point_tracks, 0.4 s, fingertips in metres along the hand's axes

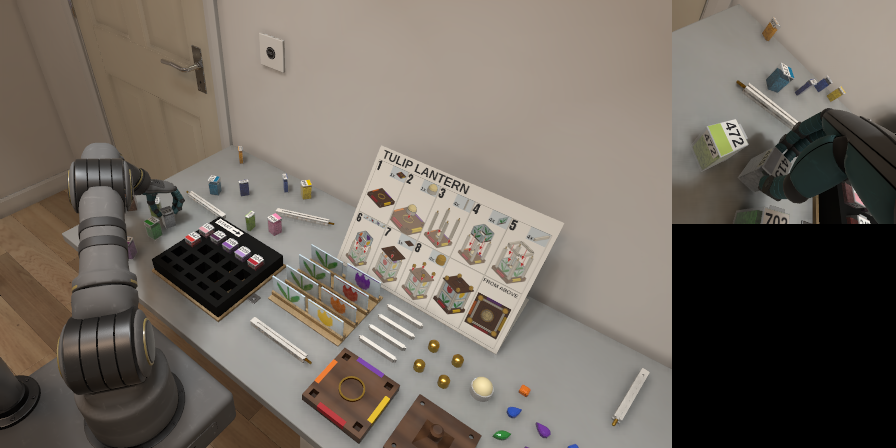R -433 -35 1204, -5 75 66, 81 -35 46, 25, tips 13 19 105, 18 57 105, 4 57 106. Base. Camera 1627, 5 -76 -65
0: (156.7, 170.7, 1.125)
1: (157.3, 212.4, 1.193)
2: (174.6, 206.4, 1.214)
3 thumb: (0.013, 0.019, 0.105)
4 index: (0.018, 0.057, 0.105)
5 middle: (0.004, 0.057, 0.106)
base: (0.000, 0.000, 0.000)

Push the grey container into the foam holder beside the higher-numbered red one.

0: (155.8, 167.8, 1.119)
1: (159.9, 208.7, 1.191)
2: (170.6, 205.1, 1.204)
3 thumb: (0.015, 0.041, 0.098)
4 index: (0.018, 0.045, 0.101)
5 middle: (0.004, 0.050, 0.102)
